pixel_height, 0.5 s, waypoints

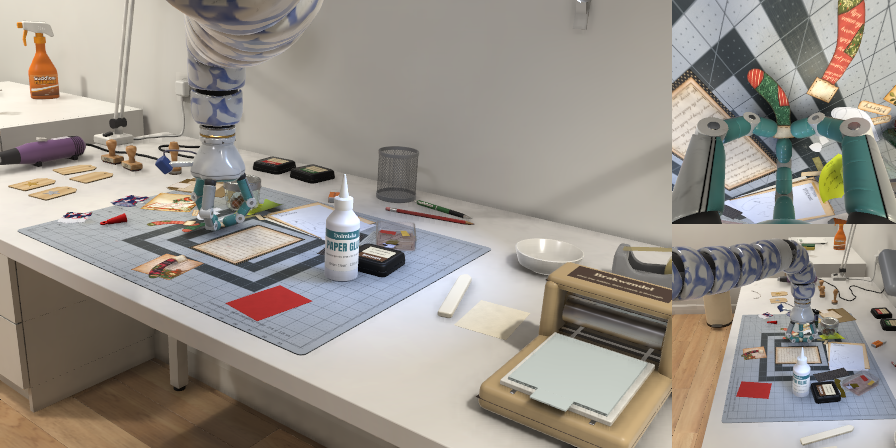R -190 411 1179, 0 100 0, 19 0 98, 16, tips 0 -17 132, 14 9 131, -12 7 132. Camera 415, 1 32 95, 100 -3 0

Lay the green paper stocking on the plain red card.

R218209034500500500485t500503499i496497499m503498498
